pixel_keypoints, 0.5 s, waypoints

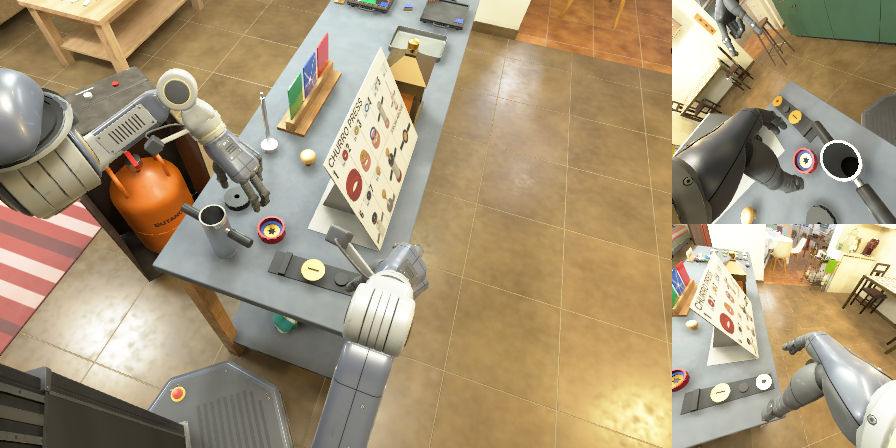R 70 75 680, -28 19 94, 79 -52 34, 96, tips 15 -9 124, 24 102 126, 6 103 125, -10 40 66, -21 39 60. L -199 -63 846, -3 53 85, -83 -48 27, 80, tips 15 1 125, 24 -94 125, 6 -94 126, -10 -41 66, -21 -40 59. Base. Camera 874, 3 -54 -84

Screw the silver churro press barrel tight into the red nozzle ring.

R515523736467551695504500690t500500500i500502500m500499500r500500500l500500500 L372401479364447477408471486t500500500i500500500m500499500r500500500l500500499 B500500500
